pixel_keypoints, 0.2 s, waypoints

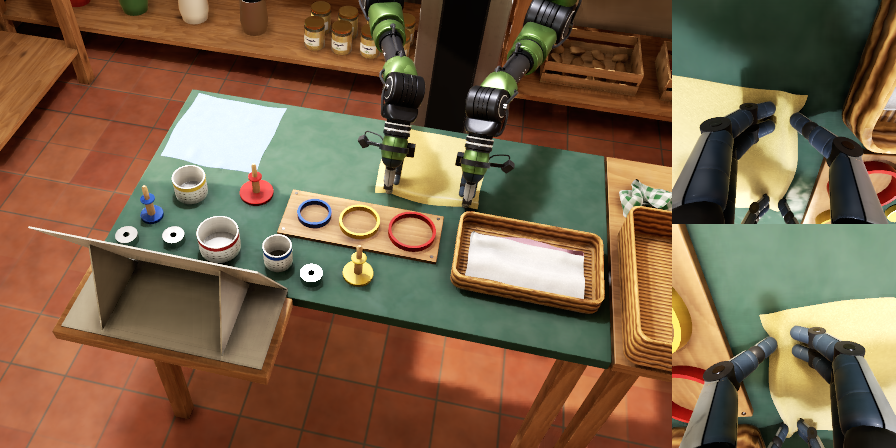R 130 -96 1615, -2 65 76, 23 -74 63, 14, tips 0 -16 146, 12 15 146, -12 16 146. L 306 -62 1589, -2 65 76, -23 74 -63, 15, tips 0 15 146, 12 -18 146, -12 -17 147. Base. Camera 1187, 1 -65 -76

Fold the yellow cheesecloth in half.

R557382503552442505554431502t500505500i500496500m500496500 L637403504628463505629452502t500494500i500504500m500505500 B500500500
